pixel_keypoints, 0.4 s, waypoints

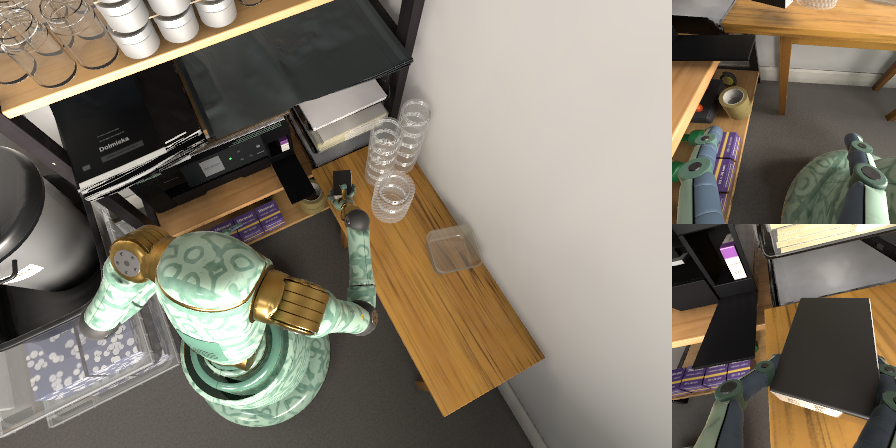R -5 -100 1163, -35 -54 76, 93 -30 22, 52, tips 0 -4 96, 0 59 89. L -258 44 1108, 73 -13 67, 45 84 -32, 83, tips 0 50 96, 0 -49 97. Camera 1131, 0 -36 -93

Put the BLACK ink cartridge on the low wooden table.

R516484520491457519508450518t500527473i500472507
